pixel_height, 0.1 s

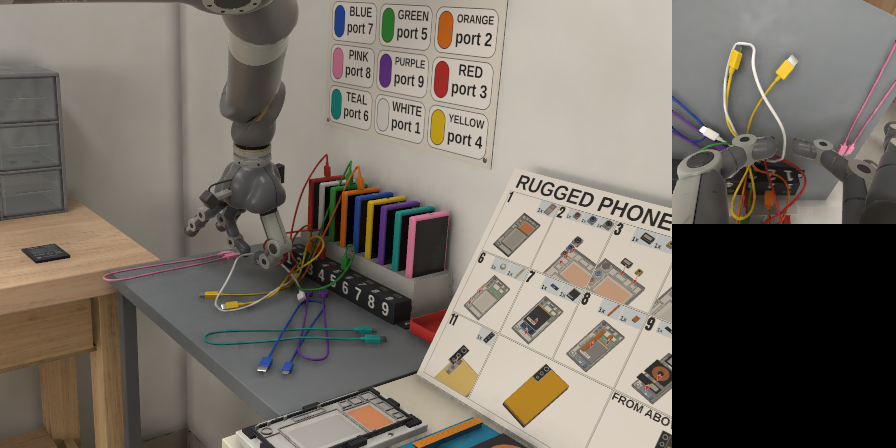R -124 423 1199, -1 98 19, -73 -14 66, 16, tips 0 -21 158, 30 124 157, 0 19 160, -30 116 164. Base. Camera 473, 1 29 96, 100 -4 0

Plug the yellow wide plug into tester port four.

R251256050500500500498t500502500i500500501m500498500r500507494 B500500500
